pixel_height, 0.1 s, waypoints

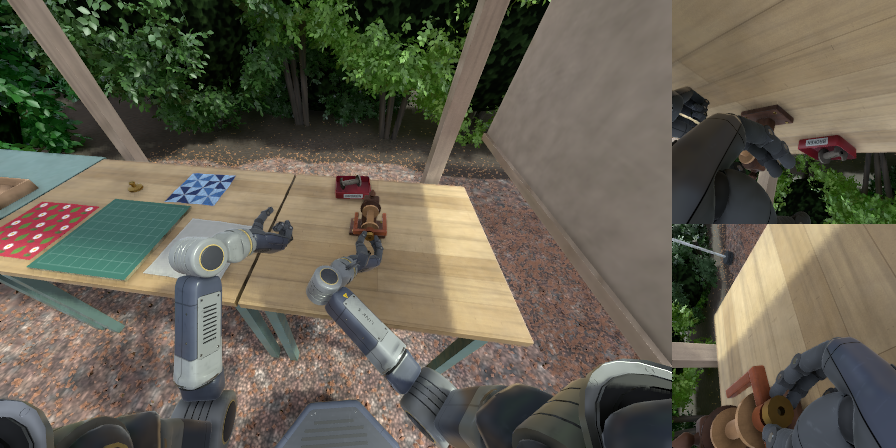R 100 512 448, 14 0 99, 80 59 -11, 19, tips 15 30 124, 24 66 125, 6 64 125, -10 40 63, -21 40 57. L -155 413 427, 13 0 99, -54 -84 7, 40, tips 15 -19 125, 23 -74 126, 6 -74 125, -10 -40 66, -21 -39 59. Base. Camera 637, 0 71 70, 100 0 0

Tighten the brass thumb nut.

R368237125509500564485t503527490i498486496m500488496r500500496l500500497 L276218224500500501499t499501500i500501500m500500500r500500500l500500499 B500499500
